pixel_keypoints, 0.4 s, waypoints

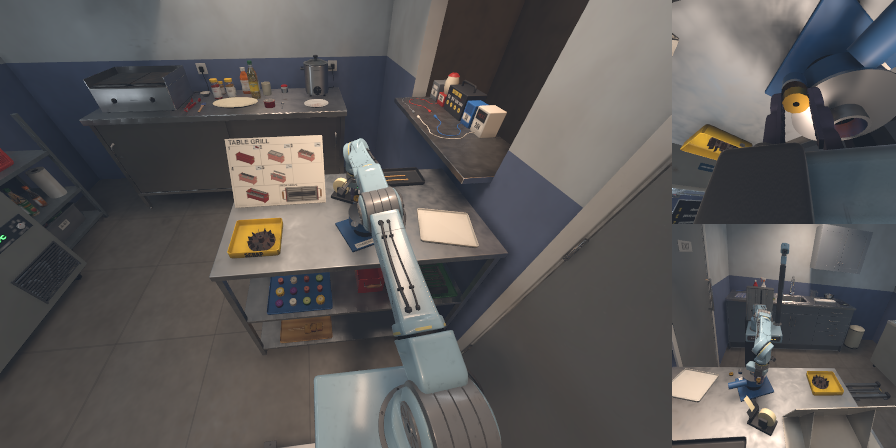R 73 -111 973, 0 71 71, 93 26 -26, 24. Base. Head -6 44. Camera 1582, 0 -72 -70

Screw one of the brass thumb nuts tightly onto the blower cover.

R521419502517453509520460500 B500500500
